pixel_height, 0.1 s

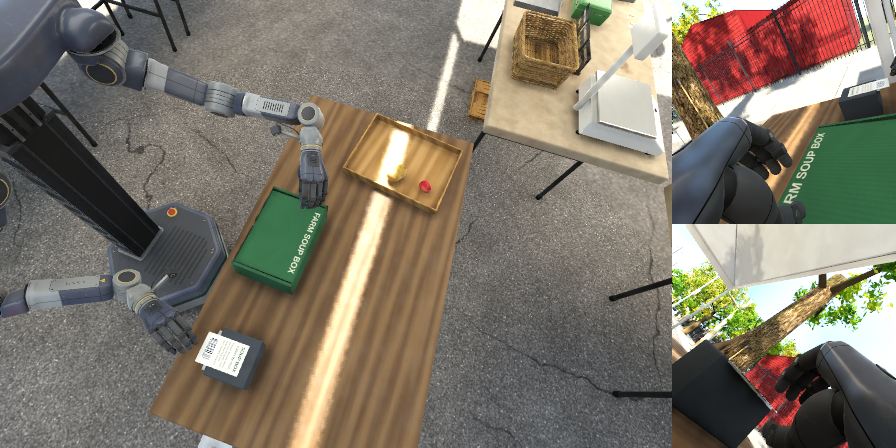R -308 934 113, 60 45 -66, 49 -86 -15, 31, tips 15 24 125, 21 70 125, 4 70 126, -13 71 121, -27 73 109. L -34 858 496, -14 85 -51, -24 47 85, 36, tips 15 -21 124, 21 -72 125, 4 -72 125, -12 -73 122, -27 -76 109. Base. Camera 1015, 6 90 44, 100 -7 0

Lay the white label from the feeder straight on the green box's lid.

R189341077509489497501t500500500i500500500m500500500r500501500l500500500 L302199157500500500501t500500500i500500500m500499500r500500500l500500500 B500500500
